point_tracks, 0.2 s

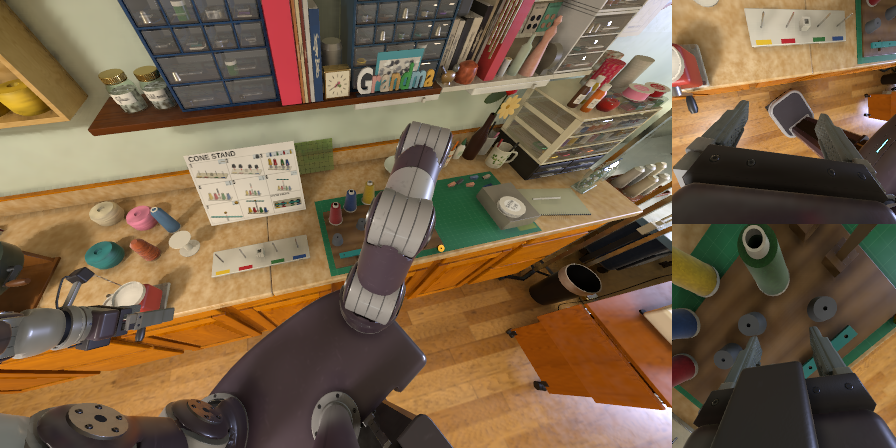R 230 -13 900, 14 25 96, 92 32 -22, 70. L -434 208 523, 25 21 95, 97 -2 -25, 94. Base. Head -38 56. Camera 829, 0 -56 -83
0: (395.9, 210.9, 0.785)
1: (381.4, 216.3, 0.909)
2: (403.3, 223.3, 0.890)
10: (81.3, 323.0, 0.410)
11: (168.2, 314.0, 0.509)
12: (131.0, 310.1, 0.538)
base: (0.000, 0.000, 0.000)
head: (-0.667, 0.978)

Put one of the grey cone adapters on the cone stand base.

0: (392.9, 208.5, 0.793)
1: (378.5, 214.4, 0.917)
2: (400.3, 220.7, 0.899)
10: (81.4, 323.1, 0.410)
11: (168.2, 313.9, 0.509)
12: (131.0, 310.1, 0.538)
